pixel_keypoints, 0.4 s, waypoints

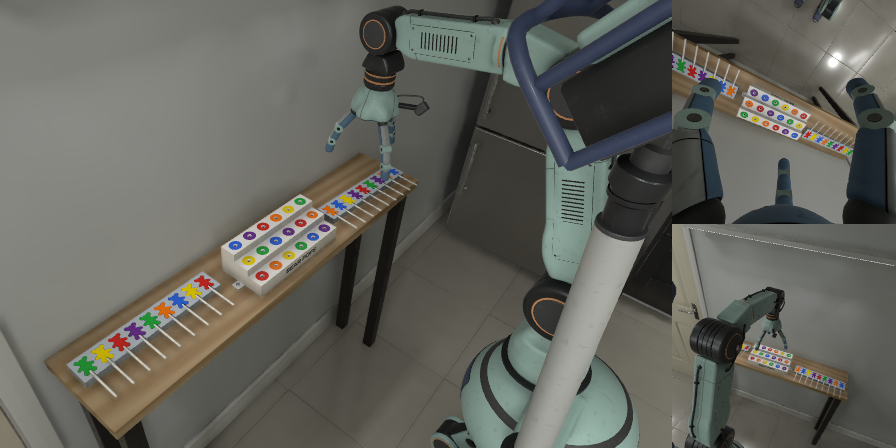R 68 -149 1042, -9 77 64, -63 45 -63, 142, tips 0 -82 147, 71 41 147, -71 41 147. Base. Camera 908, 9 -77 -64

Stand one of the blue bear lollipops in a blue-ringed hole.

R539313500548377489513408512t500526507i479488506m521488506
